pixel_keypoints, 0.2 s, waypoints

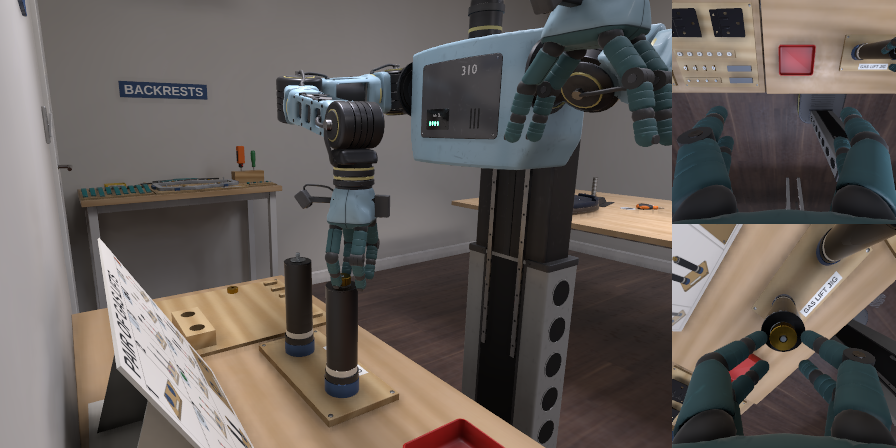R 26 76 675, 1 98 21, 31 -20 93, 34, tips 18 -25 131, 19 25 131, -19 25 131, -19 -25 131. L 242 -92 438, 1 98 21, -51 -18 84, 112, tips 19 66 131, 19 -66 131, -19 -66 131, -19 66 131. Base. Camera 416, 0 -98 -21

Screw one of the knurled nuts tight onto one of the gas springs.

R517455512519578514514564510t500500500i500500500m500500500r500500500 L758162501 B500500500
